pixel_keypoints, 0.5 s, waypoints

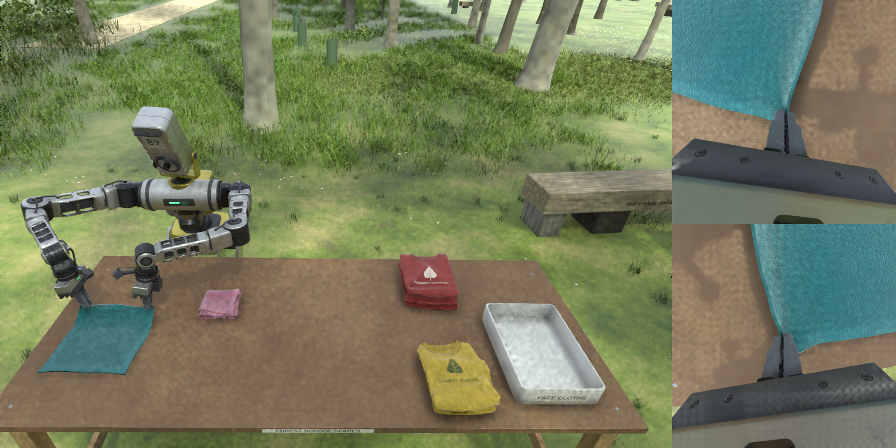R -841 268 1404, 15 84 52, 0 53 -85, 2. L -634 272 1403, -20 84 51, 0 -52 86, 3. Base. Camera 1803, 2 -84 -54

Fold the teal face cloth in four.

R243544534261581532260585539 L318546535320583534319586541 B500500500
